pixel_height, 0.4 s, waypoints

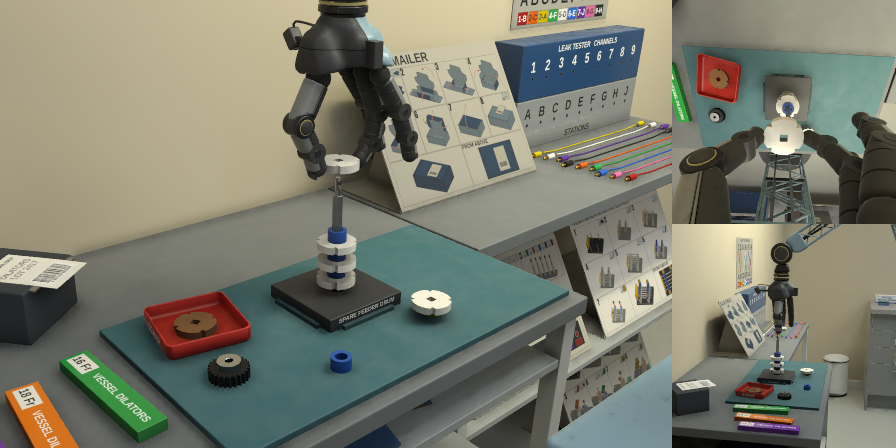R 10 280 908, 0 100 -1, 76 1 65, 48, tips 0 -37 175, 30 97 175, 0 34 178, -30 98 175. Camera 505, 1 38 92, 100 -2 0

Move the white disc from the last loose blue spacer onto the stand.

R338156220500500500485t500516496i500498501m500476493r500497501
